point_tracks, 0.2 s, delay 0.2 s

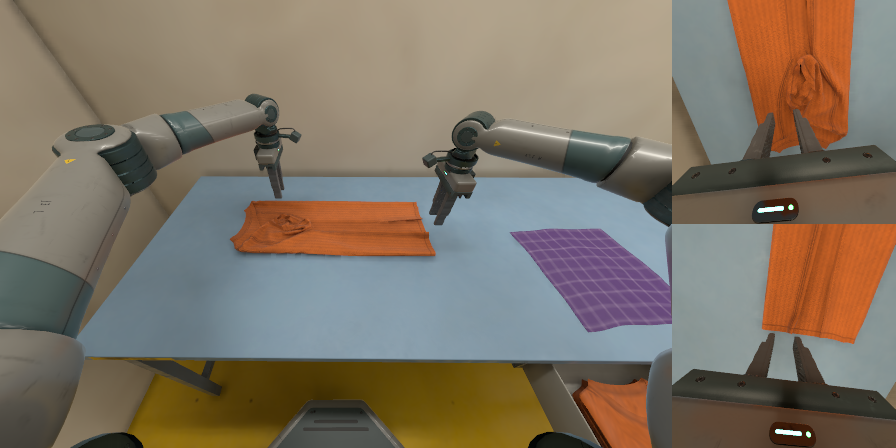R 306 -24 681, 0 71 71, -1 -71 71, 35. L -195 -114 770, 0 71 71, 0 71 -71, 35. Base. Head 0 45. Camera 1414, 0 -70 -71
0: (449.8, 182.2, 0.596)
1: (438.6, 221.5, 0.662)
2: (432.7, 209.2, 0.701)
10: (271.3, 157.9, 0.685)
11: (276.9, 194.7, 0.751)
12: (279.7, 185.1, 0.790)
base: (0.000, 0.000, 0.000)
head: (-0.001, 0.784)

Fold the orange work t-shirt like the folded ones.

0: (449.8, 182.2, 0.596)
1: (438.6, 221.5, 0.662)
2: (432.7, 209.1, 0.701)
10: (272.3, 164.7, 0.682)
11: (277.6, 201.6, 0.746)
12: (280.7, 190.6, 0.789)
